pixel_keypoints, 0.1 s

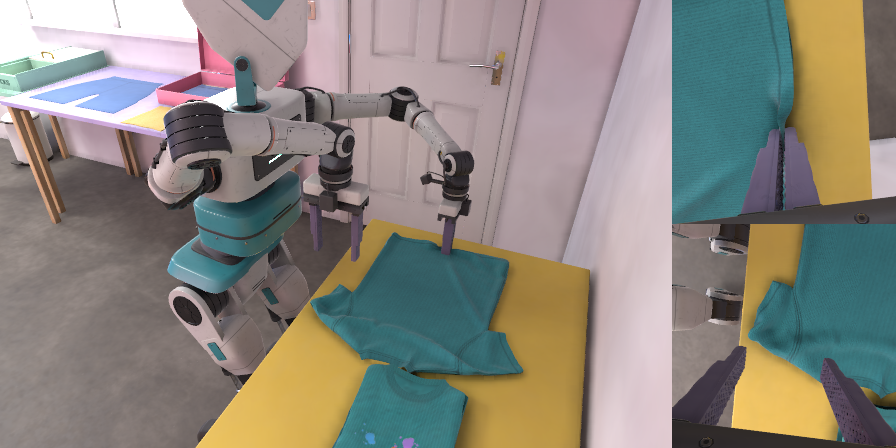R 1 56 1065, 1 84 54, 90 23 -37, 80. L 312 70 1358, -1 87 50, 44 -44 78, 4. Base. Camera 811, -1 -84 -54

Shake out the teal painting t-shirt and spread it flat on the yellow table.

R499466500 L614480502610534500608538505 B500500500
